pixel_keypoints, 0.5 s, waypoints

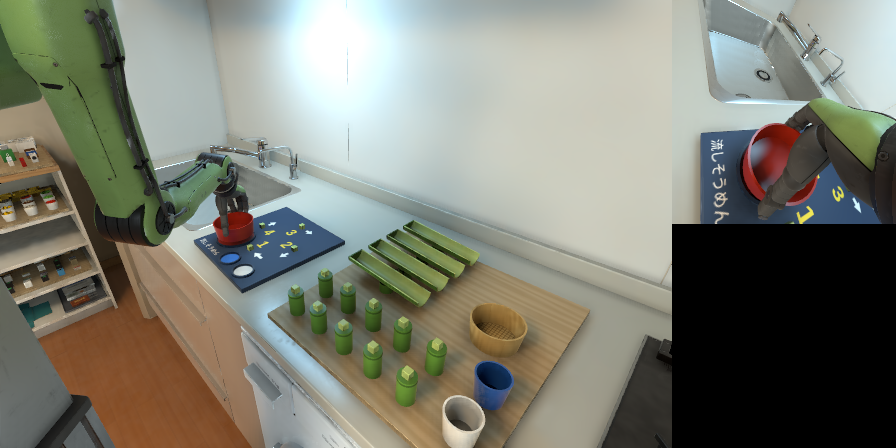R -291 -8 1001, 0 87 49, 0 -49 87, 96, tips 14 -18 121, 21 105 124, 4 102 125, -13 99 122. Base. Camera 532, -3 -88 -48

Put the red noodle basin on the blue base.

R390438504391511509401483501t500517505i499493503m500496501r500498500 B500500500
